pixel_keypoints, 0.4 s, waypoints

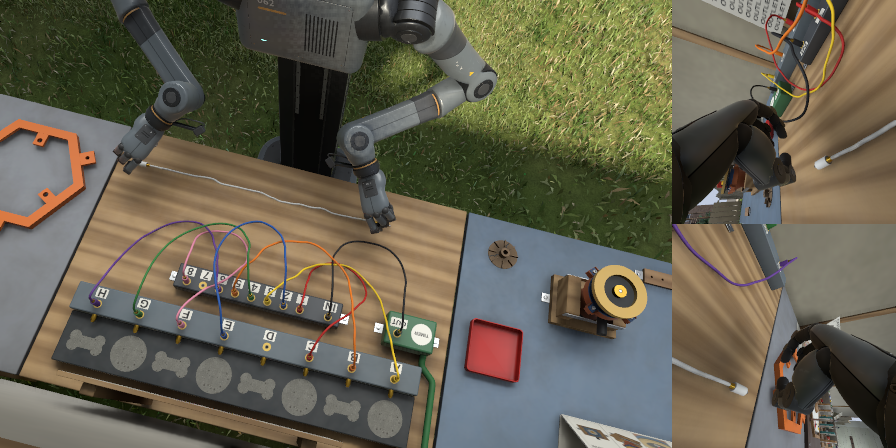R -517 -169 1266, -64 18 75, -39 77 -51, 11, tips 17 27 108, 26 66 109, 6 44 75, -13 40 66. L 121 -13 1269, 46 46 76, 0 -86 51, 12, tips 17 -27 108, 26 -66 108, 6 -44 75, -13 -40 67. Base. Camera 1236, 9 -37 -92

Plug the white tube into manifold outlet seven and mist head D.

R322383546305392538297408535t499500500i500500500m500500500r500500500 L525459541547484534548503531t500500500i500499500m500500500r500500500
